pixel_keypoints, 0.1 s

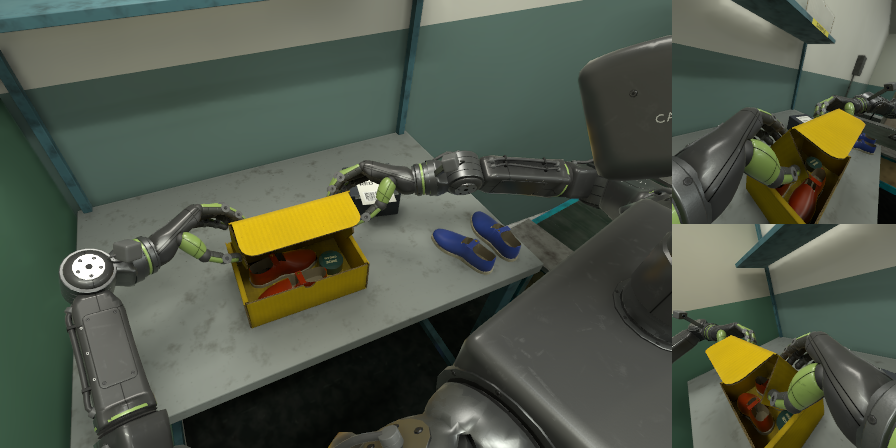R 16 -31 727, -71 70 5, -68 -71 19, 49, tips 16 14 124, 21 79 126, 4 79 125, -13 79 121, -28 81 109. L -170 26 674, 80 26 53, -3 91 -41, 49, tips 16 -15 124, 21 -79 125, 4 -79 125, -13 -79 121, -28 -81 109. Base. Camera 657, 1 -71 -71

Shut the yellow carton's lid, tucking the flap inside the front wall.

R559423492520507511499469498t499501500m500500500r500500500l500500500 L334516493402564513406510497t500500500i500500500m500500500r500499500l500500500 B500500500
